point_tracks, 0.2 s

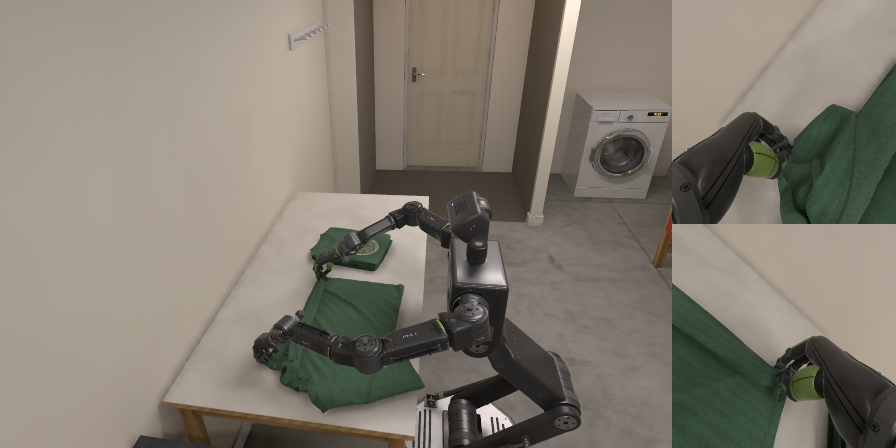R -61 231 1996, -14 85 50, -98 -17 3, 0, tips 17 50 120, 27 59 126, 4 56 124, -12 52 122, -28 54 109. L -231 472 1612, 5 87 49, 84 23 -49, 0, tips 16 -47 121, 21 -58 126, 4 -54 124, -12 -51 122, -28 -53 109. Base. Camera 1201, -6 -87 -49
0: (324.6, 253.1, 1.936)
1: (323.4, 275.9, 1.996)
2: (318.9, 275.1, 1.996)
3: (0.017, 0.050, 0.120)
4: (0.027, 0.059, 0.126)
5: (0.004, 0.056, 0.124)
6: (-0.012, 0.052, 0.122)
7: (-0.028, 0.054, 0.109)
10: (265.7, 330.6, 1.554)
11: (271.9, 357.2, 1.607)
12: (267.6, 355.1, 1.617)
13: (0.016, -0.047, 0.121)
14: (0.021, -0.058, 0.126)
15: (0.004, -0.054, 0.124)
16: (-0.012, -0.051, 0.122)
17: (-0.028, -0.053, 0.109)
base: (0.000, 0.000, 0.000)

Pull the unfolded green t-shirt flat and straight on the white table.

0: (324.6, 252.9, 1.936)
1: (323.4, 275.7, 1.996)
2: (318.9, 274.9, 1.996)
3: (0.019, 0.073, 0.107)
4: (0.020, 0.038, 0.117)
5: (0.005, 0.049, 0.121)
6: (-0.012, 0.053, 0.122)
10: (265.4, 330.4, 1.551)
11: (271.7, 356.8, 1.605)
12: (267.3, 354.7, 1.615)
13: (0.020, -0.072, 0.107)
14: (0.020, -0.036, 0.117)
15: (0.004, -0.048, 0.121)
16: (-0.012, -0.052, 0.122)
